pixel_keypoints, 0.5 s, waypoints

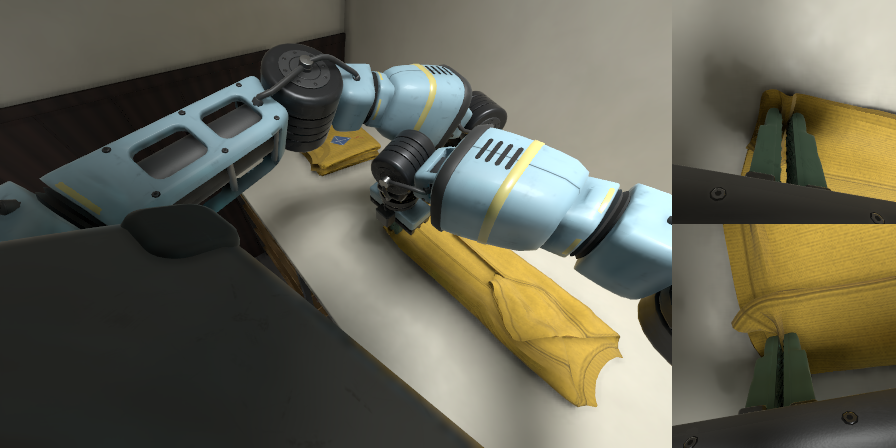R 137 6 509, 19 46 87, 60 64 -47, 3. L 244 -58 559, 0 60 80, 59 64 -49, 6. Base. Head 38 53. Camera 428, 0 -60 -80

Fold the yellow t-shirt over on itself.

R565449459558493466564500472 L620395469601461479596453472 B500500500
